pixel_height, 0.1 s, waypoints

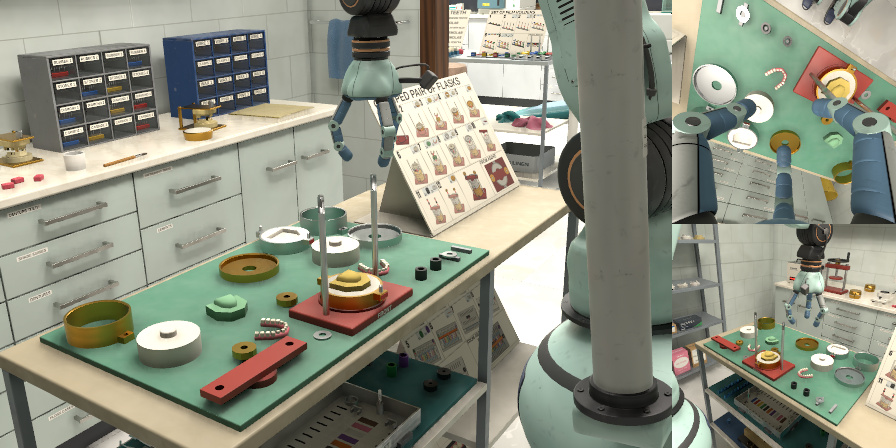R 49 274 1154, 0 100 -1, -63 -1 -77, 66, tips 0 -41 146, 35 21 147, -35 20 146. Base. Camera 499, -1 32 95, 100 4 0

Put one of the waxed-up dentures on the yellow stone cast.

R375213116501499500501t500500500i501500500m500501500 B500500500
